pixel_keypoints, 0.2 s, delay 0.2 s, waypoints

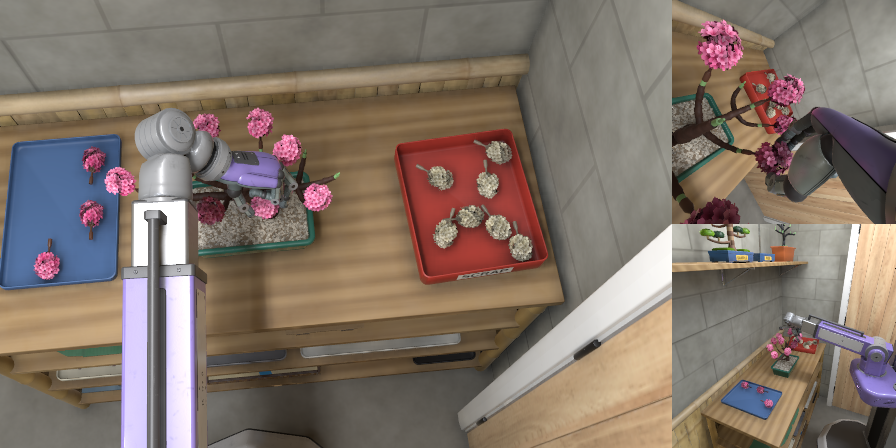R -113 -35 1143, 14 68 72, 93 -34 14, 40, tips 15 16 122, 24 71 123, 7 71 123, -8 29 64, -17 31 57. Base. Camera 2053, 0 -39 -92

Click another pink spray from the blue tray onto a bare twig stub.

R415385500418474501444460499t503522495i498489498m499488496r500499499l501499501 B500500500
